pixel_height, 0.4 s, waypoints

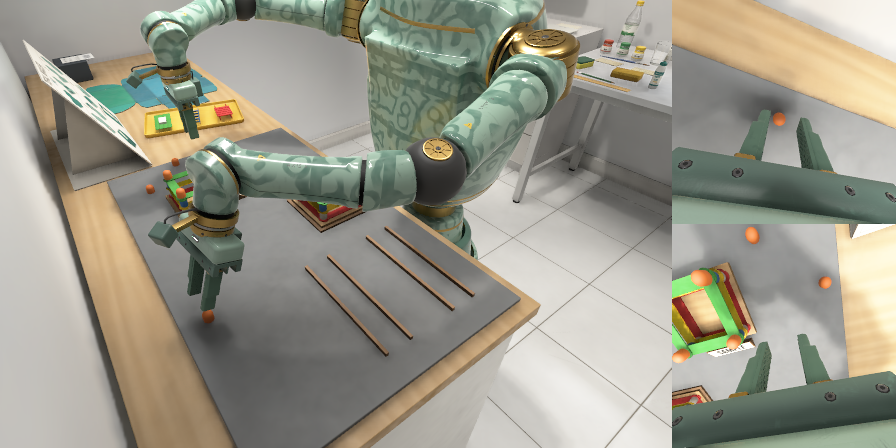R -354 420 884, 1 100 0, -54 0 84, 33. L -223 481 423, -28 93 -25, -68 -1 73, 33. Base. Camera 550, -1 63 78, 100 2 0

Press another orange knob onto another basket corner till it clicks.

R169136094501486501500 L200294068 B500500500
